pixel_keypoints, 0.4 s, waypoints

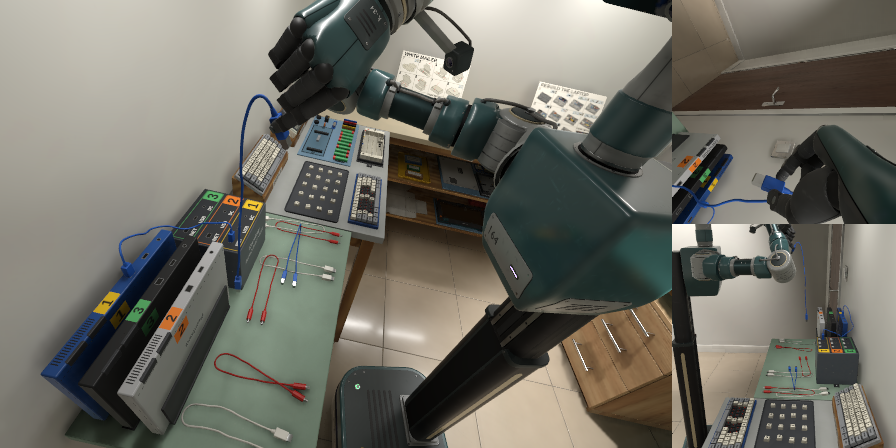R -57 -115 338, -75 40 52, -15 66 -74, 3, tips 17 33 124, 16 59 126, 7 45 63, -10 43 56, -22 41 51. Base. Camera 716, 16 -72 -68

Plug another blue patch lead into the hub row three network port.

R537223500449335495444346505t501507498i501491497m500500500r500500500l500500500 B500500500
